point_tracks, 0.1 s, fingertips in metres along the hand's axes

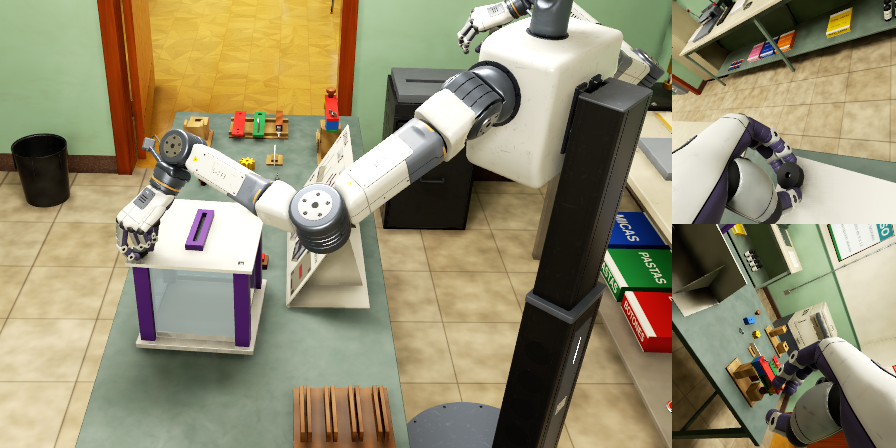R 363 -469 2055, -29 55 78, -94 -1 -34, 22, tips 15 28 124, 24 65 125, 6 66 125, -10 41 66, -21 39 59. L -386 50 1522, -5 82 57, 74 -35 58, 20, tips 14 -27 124, 24 -63 125, 6 -61 125, -10 -43 56, -22 -42 51. Base. Camera 1134, 5 -84 -54
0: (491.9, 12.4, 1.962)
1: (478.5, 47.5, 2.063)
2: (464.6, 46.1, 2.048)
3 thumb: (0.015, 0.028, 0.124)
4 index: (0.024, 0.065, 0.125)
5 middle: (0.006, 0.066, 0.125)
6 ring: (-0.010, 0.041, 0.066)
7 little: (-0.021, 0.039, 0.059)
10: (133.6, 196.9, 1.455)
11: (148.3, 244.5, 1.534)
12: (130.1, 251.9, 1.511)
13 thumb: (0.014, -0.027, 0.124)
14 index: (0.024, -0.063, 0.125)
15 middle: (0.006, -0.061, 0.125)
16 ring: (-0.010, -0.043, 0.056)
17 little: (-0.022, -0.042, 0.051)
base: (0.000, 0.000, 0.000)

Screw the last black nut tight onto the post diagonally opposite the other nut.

0: (491.9, 12.4, 1.961)
1: (478.6, 47.5, 2.063)
2: (464.6, 46.1, 2.048)
3 thumb: (0.015, 0.027, 0.125)
6 ring: (-0.010, 0.041, 0.065)
10: (133.4, 197.8, 1.455)
11: (145.5, 247.1, 1.529)
12: (133.2, 250.9, 1.517)
13 thumb: (0.017, -0.044, 0.119)
14 index: (0.021, -0.052, 0.122)
15 middle: (0.006, -0.056, 0.123)
16 ring: (-0.010, -0.042, 0.056)
17 little: (-0.021, -0.041, 0.052)
